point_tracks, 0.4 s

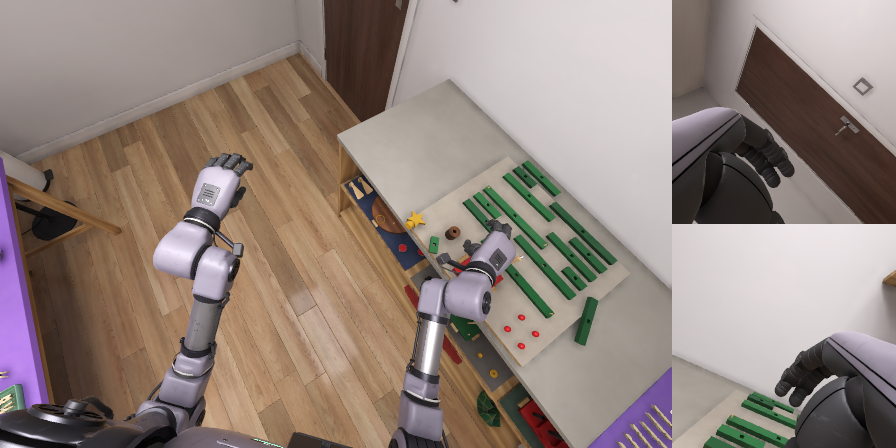R 373 28 691, 21 -24 95, 71 -63 -32, 53, tips 15 13 124, 24 81 125, 5 81 125, -11 40 66, -27 38 60. L -214 -105 617, 8 -38 92, -29 88 38, 42, tips 15 -18 124, 23 -76 125, 5 -75 125, -13 -76 122, -34 -76 109. Base. Head 13 69. Camera 882, 0 -36 -93
0: (495.9, 249.4, 0.577)
1: (466.8, 242.5, 0.702)
2: (491.7, 225.0, 0.679)
3: (0.015, 0.013, 0.124)
4: (0.024, 0.081, 0.125)
5: (0.005, 0.081, 0.125)
6: (-0.011, 0.040, 0.066)
7: (-0.027, 0.038, 0.060)
10: (217.5, 191.6, 0.506)
11: (240.6, 190.1, 0.629)
12: (244.8, 164.7, 0.605)
13: (0.015, -0.018, 0.124)
14: (0.023, -0.076, 0.125)
15: (0.005, -0.075, 0.125)
16: (-0.013, -0.076, 0.122)
17: (-0.034, -0.076, 0.109)
base: (0.000, 0.000, 0.000)
head: (0.233, 1.200)

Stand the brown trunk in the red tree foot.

0: (487.3, 246.7, 0.625)
1: (458.2, 239.0, 0.749)
2: (485.0, 228.8, 0.731)
10: (217.6, 191.8, 0.507)
11: (240.7, 190.3, 0.630)
12: (244.9, 164.9, 0.606)
14: (0.023, -0.075, 0.125)
16: (-0.014, -0.076, 0.122)
